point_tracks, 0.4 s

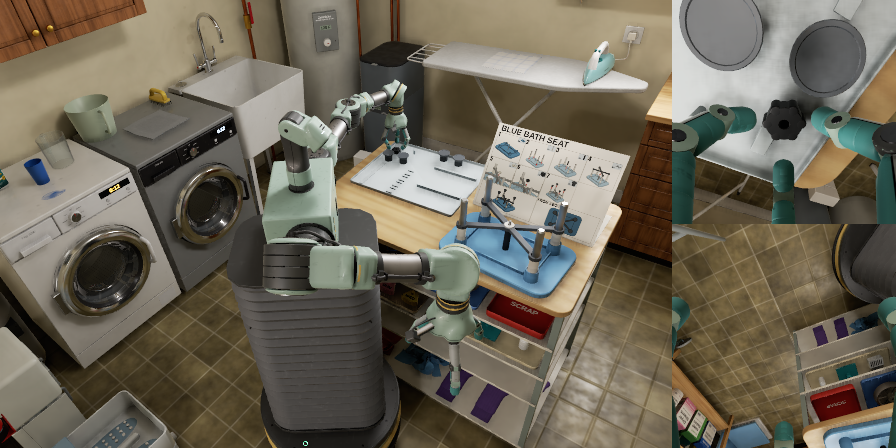R 226 260 984, 9 77 63, 1 -63 77, 142, tips 0 -82 147, 71 41 147, -71 41 147. L 257 -340 2077, 9 77 63, -94 27 -20, 48, tips 0 32 147, 28 -16 147, -27 -16 146. Base. Camera 1952, -9 -77 -63
0: (450.2, 312.5, 0.909)
1: (453.8, 387.2, 0.922)
2: (440.2, 319.9, 1.047)
3: (0.000, -0.082, 0.147)
4: (0.071, 0.041, 0.147)
5: (-0.071, 0.041, 0.147)
10: (395.0, 117.7, 2.001)
11: (388.0, 145.2, 2.070)
12: (402.5, 141.4, 2.083)
13: (0.000, 0.032, 0.147)
14: (0.028, -0.016, 0.147)
15: (-0.027, -0.016, 0.146)
base: (0.000, 0.000, 0.000)

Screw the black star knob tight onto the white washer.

0: (450.3, 312.6, 0.909)
1: (453.9, 387.3, 0.922)
2: (440.2, 319.9, 1.047)
10: (395.1, 121.6, 2.012)
11: (388.1, 148.8, 2.081)
12: (402.7, 145.0, 2.095)
